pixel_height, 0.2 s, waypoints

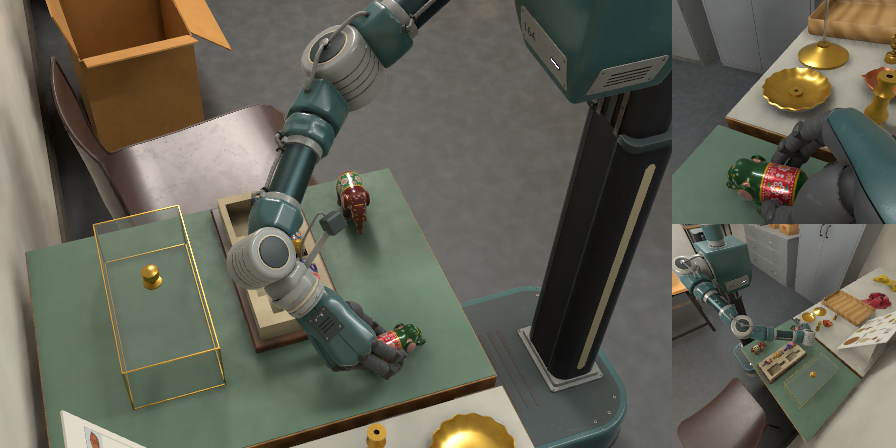R 68 1034 716, 57 77 28, 43 1 -90, 29, tips 15 26 124, 24 69 125, 7 70 124, -10 40 58, -21 40 53. Base. Camera 1079, 0 74 67, 100 0 0

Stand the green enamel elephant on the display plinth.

R385335063500502500485t501512497i499493499m500494498r500500499l500501498 B500500500
